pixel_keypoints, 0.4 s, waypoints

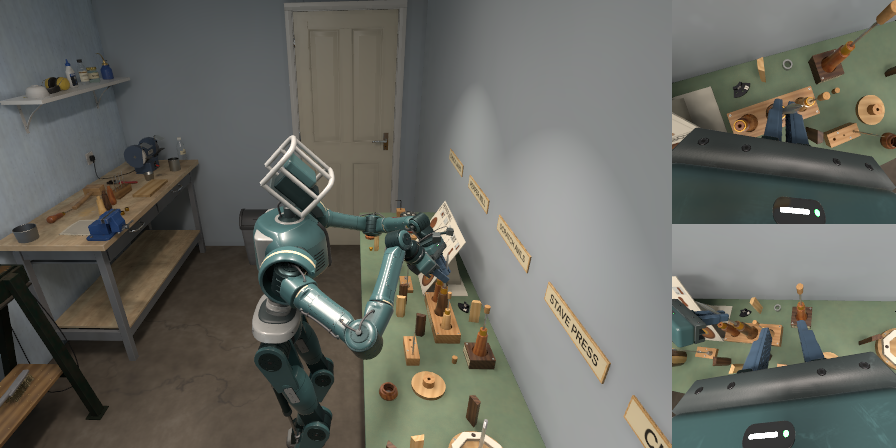R 329 159 1286, 72 52 46, 24 44 -87, 37. L 409 175 1524, 50 86 9, -54 39 -75, 7. Base. Camera 1076, -2 -89 -45

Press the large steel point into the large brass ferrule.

R580546500 L593534505607576507609573502
